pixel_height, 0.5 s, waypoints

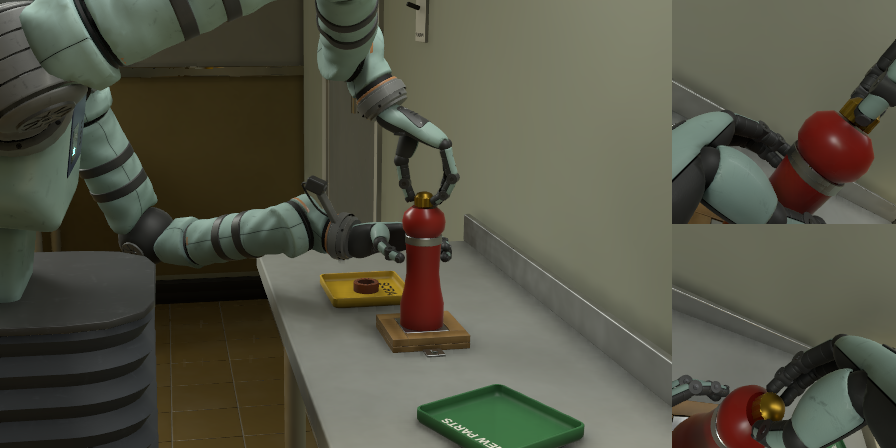R 112 238 1180, 0 100 0, 91 0 -41, 22, tips 13 21 104, 20 56 106, 5 56 105. L 110 317 1188, 42 12 -90, -91 0 -42, 54, tips 13 -6 105, 20 -73 106, 5 -72 105. Base. Camera 428, 0 23 97, 100 0 0

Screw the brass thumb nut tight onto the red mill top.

R423194189500378501505t500499500i499503500m500503500 L420253111500500500501t500500500i500500500m500500500 B500500500
